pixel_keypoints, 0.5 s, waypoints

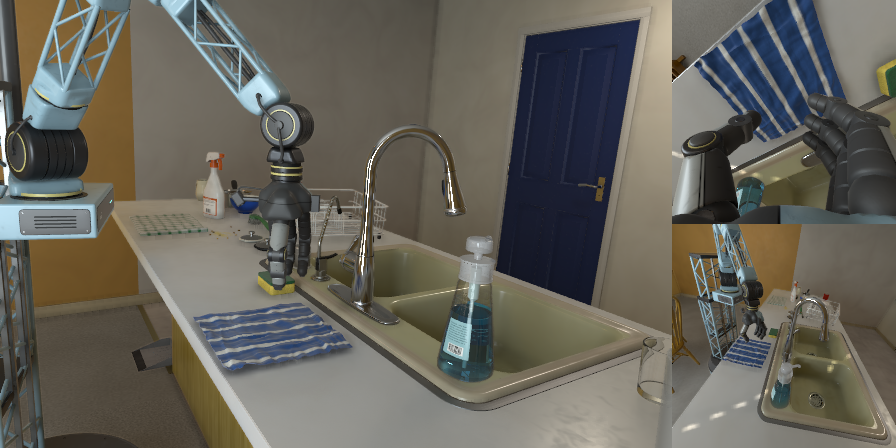R -102 90 945, -5 98 21, 9 -20 98, 59, tips 0 -43 176, 30 39 178, 0 39 178, -30 40 178. Camera 1332, 5 -98 -21

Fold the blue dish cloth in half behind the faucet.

R463500522452594540468584504t500514500i500487500m500487500r500486500
